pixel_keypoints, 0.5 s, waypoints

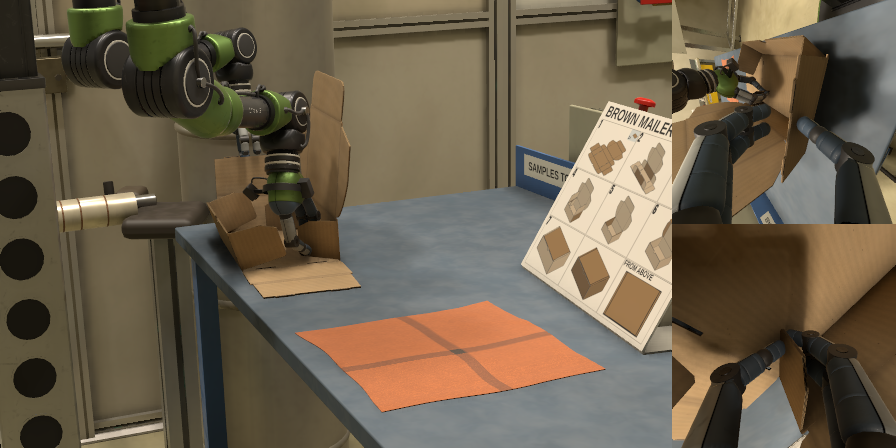R -50 39 1940, 28 83 48, 33 -56 76, 0, tips 0 -6 143, 12 9 146, -12 6 146. L -165 -130 2142, 22 78 -58, -13 62 78, 29, tips 0 23 145, 12 -23 147, -12 -22 147. Base. Camera 536, -4 -97 -25

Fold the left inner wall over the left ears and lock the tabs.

R449450500467542500472533500t500507498i500483492m500483491 L410324470421403468422380469t500499500i500500500m500500500
